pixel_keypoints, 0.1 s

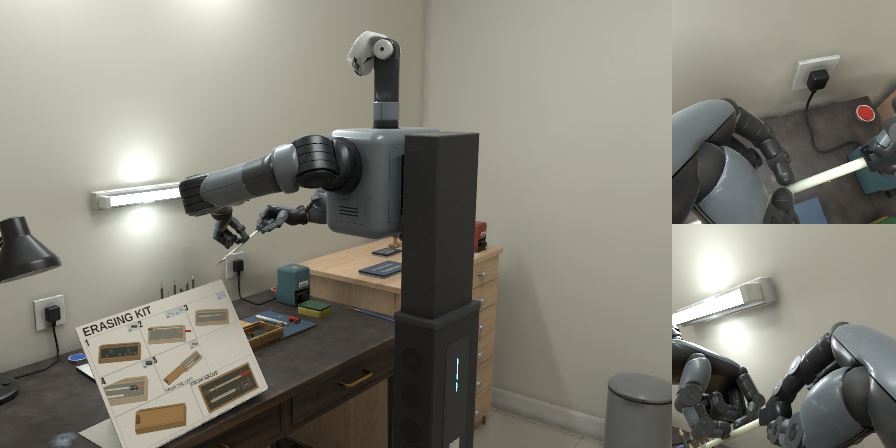R -238 11 2115, -57 59 -57, -82 -45 35, 0, tips 14 36 123, 24 52 124, 6 44 65, -13 42 57. L -289 61 2060, 64 69 36, 69 -29 -67, 0, tips 17 -35 108, 24 -52 110, 6 -45 63, -14 -43 57. Base. Camera 696, 0 -98 -19

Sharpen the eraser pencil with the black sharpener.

R448472499428505498423503500t505514495i499487494m500500499r500500500 L380488500410527499404530502t503489494i499512492m500500500r500500500 B500500500
